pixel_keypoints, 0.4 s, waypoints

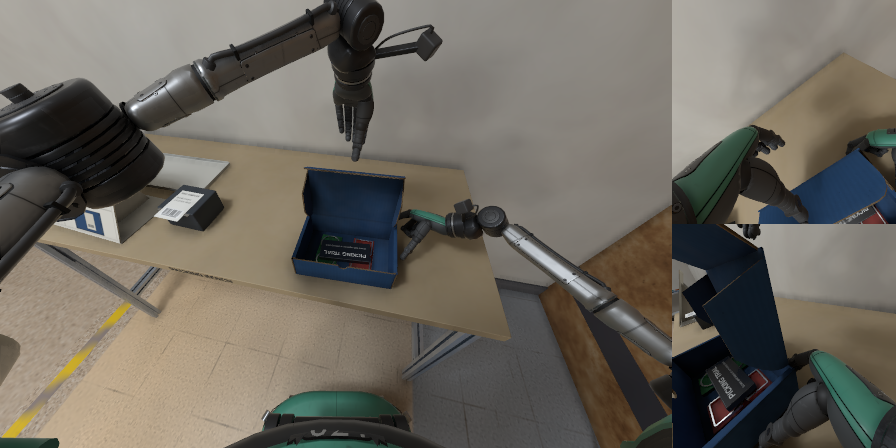R 156 42 598, -68 64 36, -32 -70 64, 92, tips 15 -7 125, 24 100 126, 7 100 126, -10 40 66, -22 39 59. L 46 -166 476, -4 79 61, -17 59 -79, 92, tips 15 6 124, 21 -99 126, 4 -103 125, -12 -102 122, -28 -100 105. Base. Head 0 42. Camera 1315, 0 -67 -74

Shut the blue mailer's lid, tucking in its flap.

R594481498569552493546501502t500500500i500500500m500500500r500500499l500500500 L527285503518397505523374496t500498500i500503500m500506499r500506500l500504502 B500499500 E500500
